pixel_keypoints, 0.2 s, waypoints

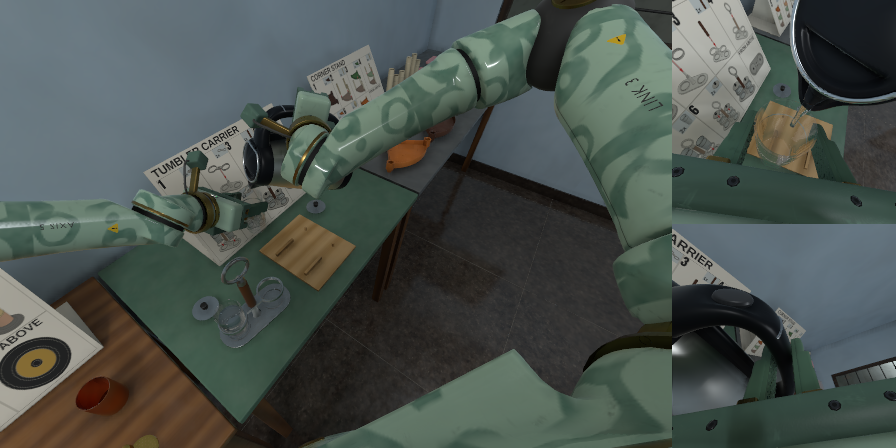R -63 -207 524, -18 -62 77, 25 -78 -57, 17. L -183 -46 601, 34 -19 92, 91 32 -27, 57. Base. Camera 1464, 0 -66 -75

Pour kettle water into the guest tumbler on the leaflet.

R468366482461334473462317490 L370478498427473500399459497
